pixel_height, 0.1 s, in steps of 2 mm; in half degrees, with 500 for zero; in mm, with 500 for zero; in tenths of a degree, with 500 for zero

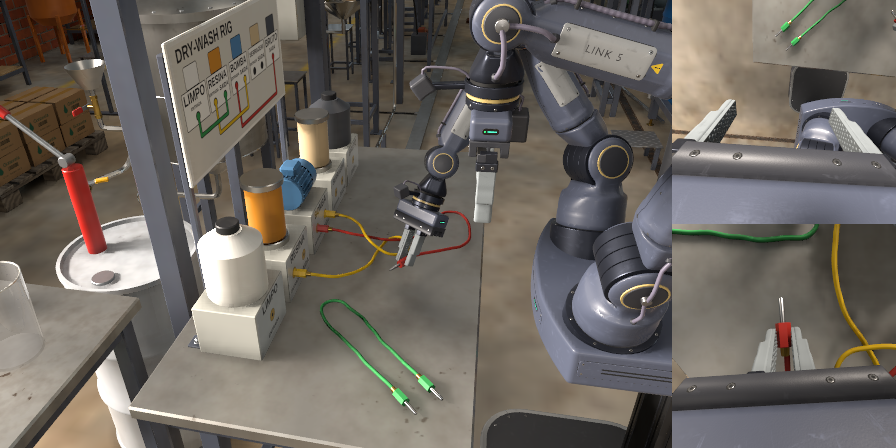R 120 718 1043, -36 88 -31, -64 1 76, 16. L 181 363 680, 0 100 0, 23 0 97, 110. Base. Camera 1623, -2 51 86, 100 5 0

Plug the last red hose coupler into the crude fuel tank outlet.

R402244453501510500484 L483190630500500500500 B500500500
